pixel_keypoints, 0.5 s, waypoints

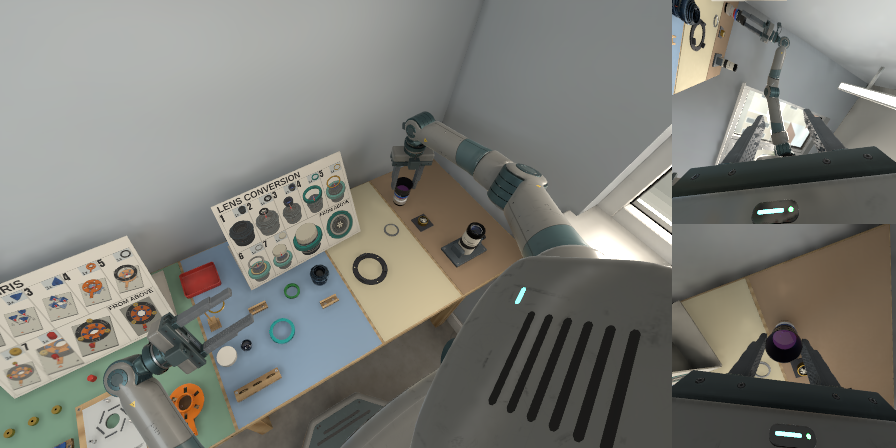R 241 -139 1211, -3 57 82, 100 -3 5, 62. L -212 180 729, 85 -52 8, -44 -78 -46, 72. Base. Camera 1004, 3 -57 -82

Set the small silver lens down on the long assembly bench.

R573403496553440496580439497 L352669500388601500413644500 B500500500
